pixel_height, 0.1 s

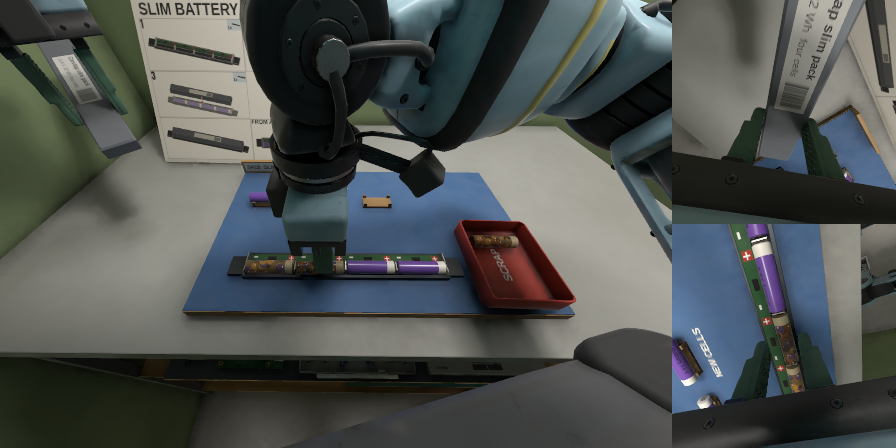R -14 234 161, 1 100 1, -1 1 -100, 30. L -323 124 315, 1 100 0, 75 -1 66, 39. Base. Head -13 49. Camera 303, 0 75 66, 100 0 0

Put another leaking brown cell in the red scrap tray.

R318252065500500501500 L095108179500500500487 B500500500
